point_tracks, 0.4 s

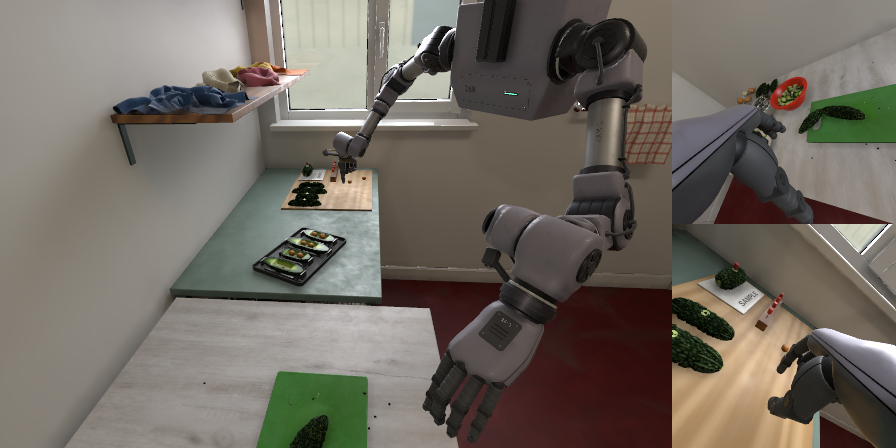R 39 -211 1624, 2 88 48, 18 -47 86, 20, tips 15 22 124, 23 71 126, 5 43 74, -11 40 66, -27 38 59. L 180 228 485, 3 88 48, 86 -26 44, 96, tips 15 12 123, 26 -105 124, 5 -106 125, -16 -106 122, -40 -102 103. Base. Camera 674, -3 -88 -47
0: (343.1, 152.1, 1.567)
1: (342.7, 179.0, 1.607)
2: (344.1, 175.9, 1.642)
3: (0.015, 0.022, 0.124)
4: (0.023, 0.071, 0.126)
5: (0.005, 0.043, 0.074)
6: (-0.011, 0.040, 0.066)
7: (-0.027, 0.038, 0.059)
10: (480.0, 322.9, 0.428)
11: (492.9, 368.9, 0.511)
12: (434.2, 408.2, 0.460)
13: (0.015, 0.012, 0.123)
14: (0.026, -0.105, 0.124)
15: (0.005, -0.106, 0.125)
16: (-0.016, -0.106, 0.122)
17: (-0.040, -0.102, 0.103)
base: (0.000, 0.000, 0.000)

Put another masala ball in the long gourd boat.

0: (355.8, 146.7, 1.660)
1: (354.3, 172.2, 1.701)
2: (357.4, 169.5, 1.733)
3: (0.015, 0.021, 0.124)
6: (-0.012, 0.040, 0.065)
10: (480.1, 322.9, 0.428)
11: (493.1, 369.0, 0.510)
12: (434.4, 408.3, 0.460)
